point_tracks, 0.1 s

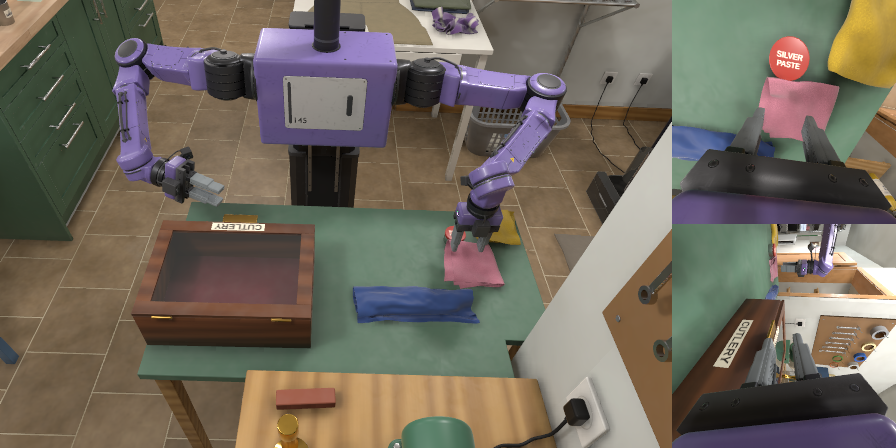R -280 -69 1102, 92 37 -10, 24 -76 -61, 26. L 319 50 1141, -3 68 73, 100 2 3, 53. Base. Camera 931, 4 -68 -73
0: (169.9, 175.1, 1.114)
1: (214.7, 201.2, 1.116)
2: (216.3, 185.6, 1.088)
10: (479.4, 208.9, 1.053)
11: (481.6, 244.0, 1.141)
12: (451.5, 243.3, 1.140)
base: (0.000, 0.000, 0.000)

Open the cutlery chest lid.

0: (175.8, 182.7, 1.144)
1: (217.5, 208.6, 1.132)
2: (216.1, 192.9, 1.097)
10: (479.5, 209.0, 1.053)
11: (481.6, 244.0, 1.142)
12: (451.6, 243.4, 1.140)
